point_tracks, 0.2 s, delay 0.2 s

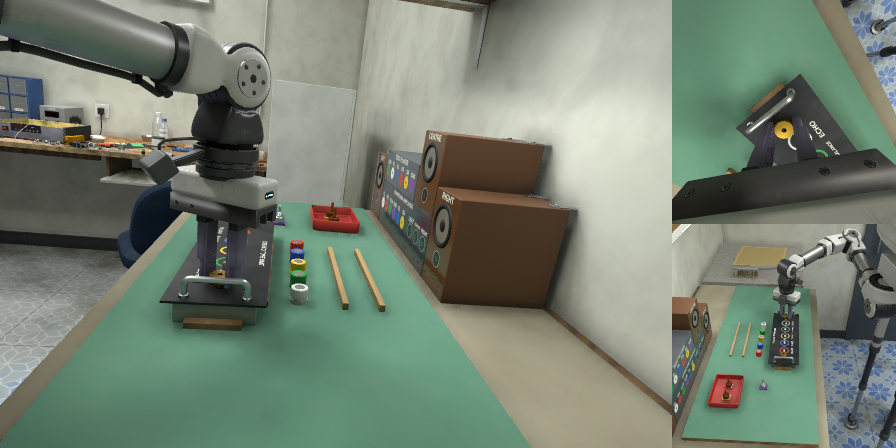R -138 59 488, -13 95 27, -93 -21 30, 25. Base. Camera 272, 12 -95 -27
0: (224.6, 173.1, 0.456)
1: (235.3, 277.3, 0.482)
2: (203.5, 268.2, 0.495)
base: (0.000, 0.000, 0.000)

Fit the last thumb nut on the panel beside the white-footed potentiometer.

0: (225.0, 174.2, 0.458)
1: (241.6, 279.2, 0.482)
2: (198.3, 267.6, 0.498)
